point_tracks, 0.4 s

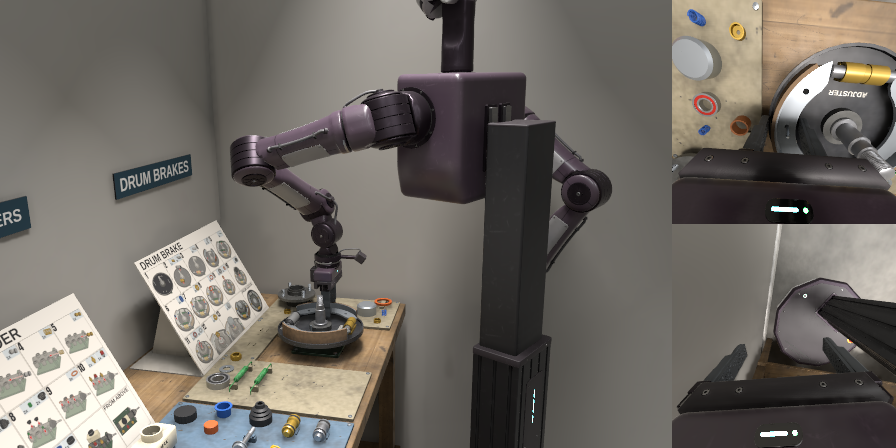R 462 390 1639, 3 97 24, 3 24 -97, 110. L -18 224 1558, 2 97 23, -26 23 -94, 42. Base. Camera 1502, -2 -97 -24
0: (503.0, 323.3, 1.610)
1: (494.3, 352.7, 1.703)
2: (508.6, 374.9, 1.576)
10: (327.0, 264.5, 1.530)
11: (325.1, 312.3, 1.528)
12: (331.4, 303.7, 1.587)
base: (0.000, 0.000, 0.000)

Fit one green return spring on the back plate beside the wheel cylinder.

0: (503.1, 323.3, 1.610)
1: (494.4, 352.7, 1.702)
2: (508.7, 374.8, 1.576)
10: (327.0, 258.5, 1.525)
11: (324.9, 306.5, 1.524)
12: (331.2, 298.0, 1.582)
